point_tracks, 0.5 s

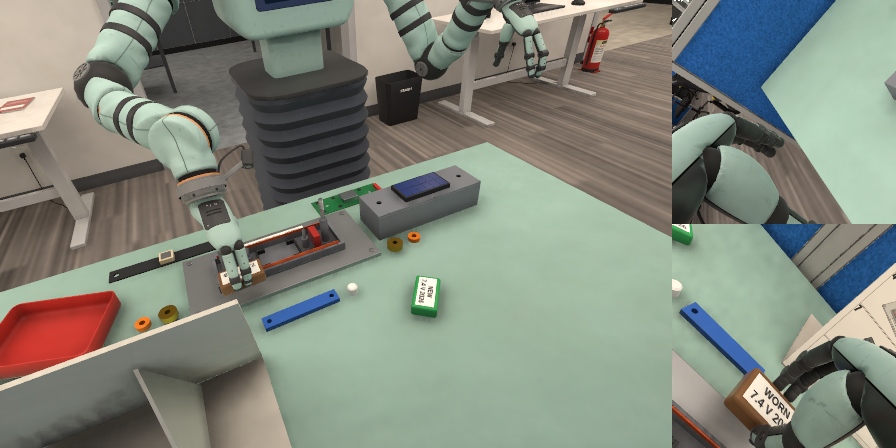R -141 69 559, 9 79 60, 40 52 -75, 33, tips 13 17 104, 18 62 105, 3 62 105. L 359 -316 763, 9 79 60, -40 -53 75, 81, tips 13 10 103, 18 -89 104, 3 -90 105. Base. Camera 1293, -9 -79 -60
0: (216.3, 202.8, 0.487)
1: (235.5, 259.4, 0.579)
2: (243.0, 281.5, 0.539)
3: (0.013, 0.017, 0.104)
4: (0.018, 0.062, 0.105)
5: (0.003, 0.062, 0.105)
10: (526.3, -2.8, 0.691)
11: (495.5, 60.9, 0.801)
12: (533.2, 71.6, 0.725)
13: (0.013, 0.010, 0.103)
14: (0.018, -0.089, 0.104)
15: (0.003, -0.090, 0.105)
base: (0.000, 0.000, 0.000)

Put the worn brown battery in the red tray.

0: (125.2, 223.4, 0.466)
1: (160.3, 282.0, 0.553)
2: (161.7, 299.5, 0.524)
3: (0.014, 0.027, 0.102)
4: (0.017, 0.057, 0.104)
5: (0.003, 0.059, 0.104)
10: (526.5, -2.6, 0.690)
11: (495.6, 61.1, 0.800)
12: (533.4, 71.9, 0.725)
